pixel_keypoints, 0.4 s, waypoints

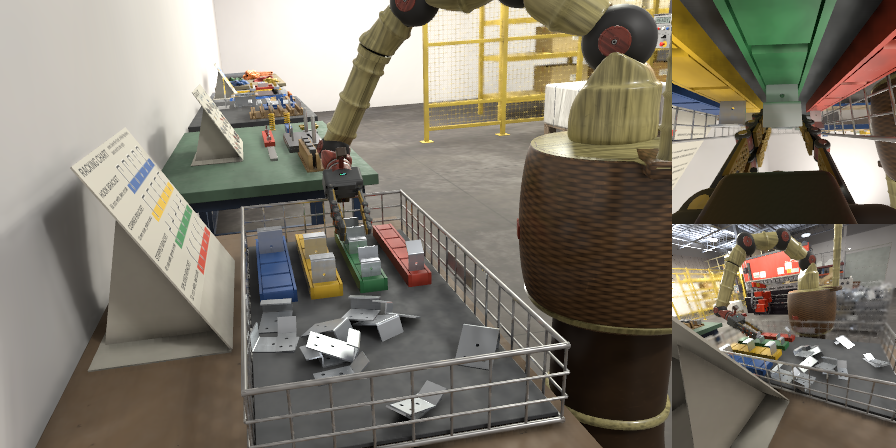R 42 6 1279, 17 71 -68, 98 -10 14, 46. Base. Camera 500, -6 -95 -31

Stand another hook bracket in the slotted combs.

R507435492501491492532485492 B500500500
